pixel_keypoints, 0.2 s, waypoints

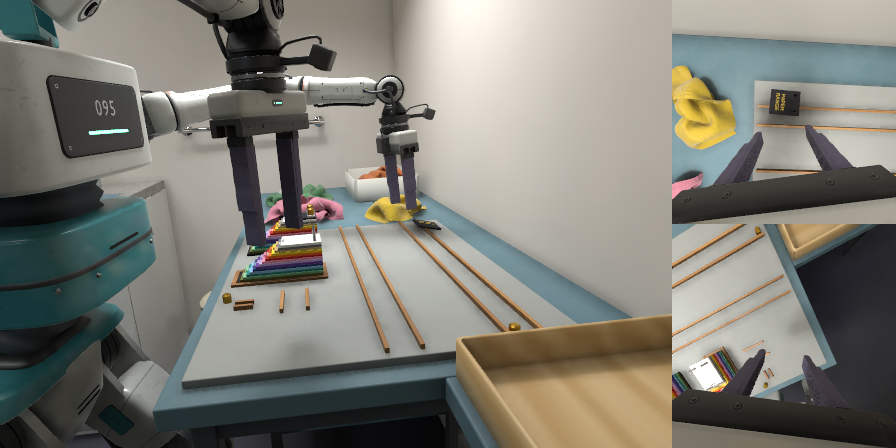R -77 4 527, 8 96 26, -49 26 -83, 68. L 161 -55 990, 14 96 25, 28 20 -94, 78. Base. Camera 294, -7 -96 -26

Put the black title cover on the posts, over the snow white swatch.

R400370306447524316378558320 L576396506587476505578464507 B500500500
